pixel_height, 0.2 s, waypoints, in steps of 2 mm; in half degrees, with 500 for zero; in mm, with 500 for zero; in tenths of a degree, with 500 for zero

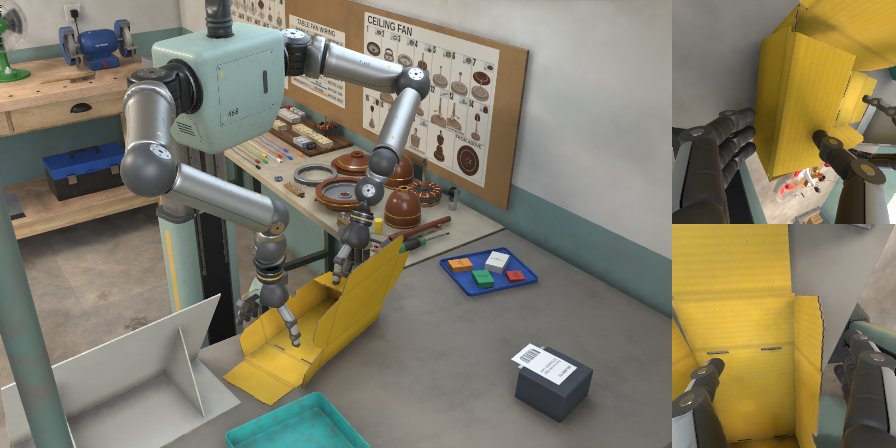R -160 974 1255, -5 100 4, -81 -6 59, 126, tips 0 -78 141, 23 75 146, 0 72 147, -23 68 147. L 18 951 1427, -28 85 -44, -45 -52 -72, 66, tips 0 43 145, 23 -40 147, 0 -41 147, -23 -41 147. Base. Camera 1834, 0 48 87, 100 0 0

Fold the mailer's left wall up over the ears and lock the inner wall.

R260335432496504494500t500496498i500510496m500510496r500509497 L344278441499500500498t500499500i500500500m500500500 B500501500
